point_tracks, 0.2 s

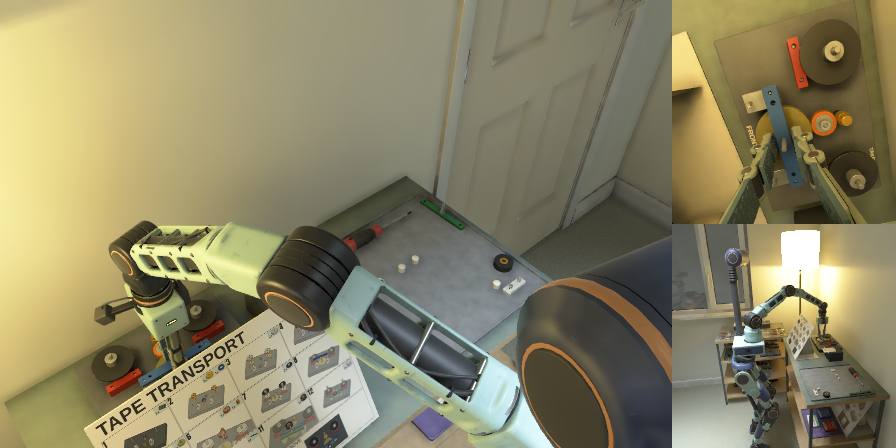R -290 238 1138, 0 71 70, -63 -54 56, 23. Base. Camera 1056, 0 -72 -70
0: (160.0, 314.9, 1.054)
1: (179.0, 364.1, 1.126)
2: (167.3, 348.1, 1.150)
base: (0.000, 0.000, 0.000)

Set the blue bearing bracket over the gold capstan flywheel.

0: (160.4, 314.8, 1.054)
1: (180.6, 365.7, 1.123)
2: (166.5, 346.4, 1.152)
